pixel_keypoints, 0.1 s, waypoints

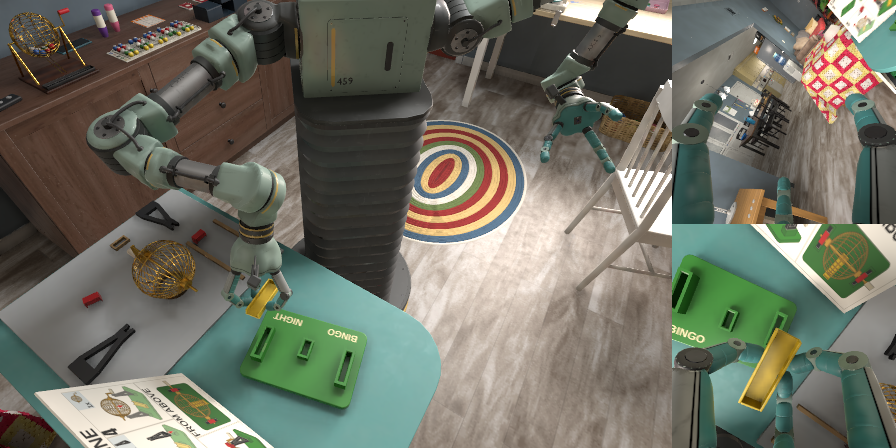R -156 152 751, -11 88 46, -92 -26 28, 23, tips 0 -31 134, 11 8 130, -12 7 131. L 526 -158 810, -12 78 -61, -91 17 39, 142, tips 0 82 147, 71 -41 147, -71 -41 147. Base. Camera 1591, 1 -67 -74

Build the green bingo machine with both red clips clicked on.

R465588526468664526454657521t500512495i499491496m501492497 L735333500707399500797371500 B500500501
